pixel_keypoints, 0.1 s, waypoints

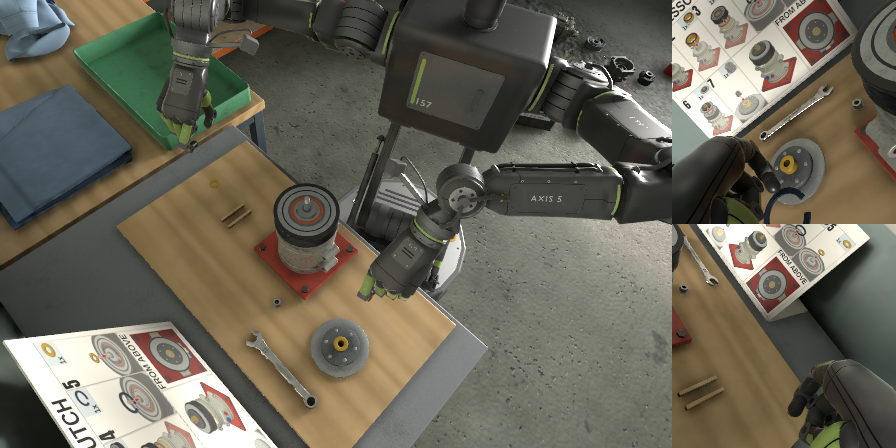R -257 -164 821, -4 51 86, -30 81 -50, 25, tips 17 19 106, 17 74 107, 6 44 75, -10 40 66, -21 39 60. L 80 103 742, -7 50 86, 70 -59 40, 26, tips 16 -19 107, 16 -74 108, 6 -45 63, -11 -43 55, -22 -42 51. Camera 799, 7 -50 -86

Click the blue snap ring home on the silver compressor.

R349298500370360498361381502t500501500i500498500m500500500r500500501l500500500 L541503458536548460524564468t500496499i501506498m500501501r500500500l501501501
